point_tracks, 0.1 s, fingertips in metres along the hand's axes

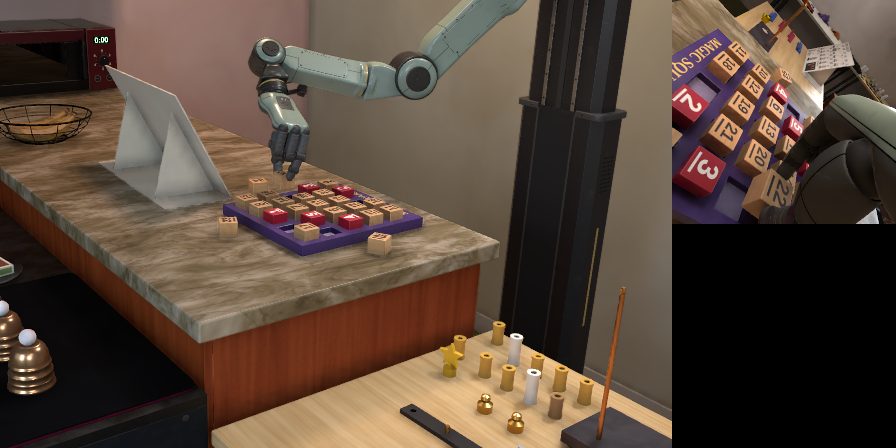R -111 -116 1801, -17 97 17, 53 23 -81, 19, tips 20 29 149, 21 80 150, 8 53 78, -13 50 69. Base. Camera 585, 4 -94 -33
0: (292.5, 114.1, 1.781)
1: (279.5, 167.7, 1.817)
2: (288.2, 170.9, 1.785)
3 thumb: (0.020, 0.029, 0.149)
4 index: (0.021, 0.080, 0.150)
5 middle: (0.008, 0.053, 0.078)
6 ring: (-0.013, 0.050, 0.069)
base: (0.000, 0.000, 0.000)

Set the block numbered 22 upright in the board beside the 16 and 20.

0: (295.6, 122.6, 1.794)
1: (285.5, 176.5, 1.823)
2: (291.5, 178.4, 1.805)
3 thumb: (0.020, 0.036, 0.148)
4 index: (0.021, 0.073, 0.149)
5 middle: (0.009, 0.053, 0.077)
6 ring: (-0.013, 0.050, 0.070)
